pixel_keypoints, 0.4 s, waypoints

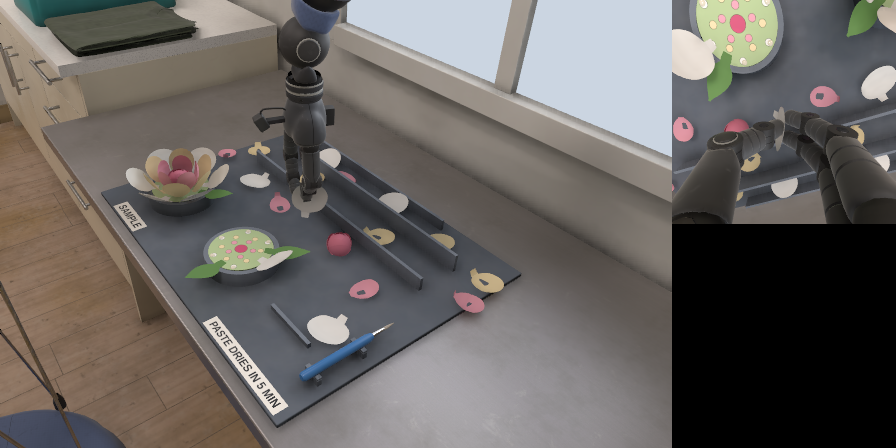R -56 -66 990, -3 79 62, -29 -60 75, 0, tips 0 -10 177, 15 8 178, -15 7 179. Base. Camera 634, 3 -80 -60

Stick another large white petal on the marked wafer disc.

R470354501468450494466441495t500505498i500497499m500496499 B500500500
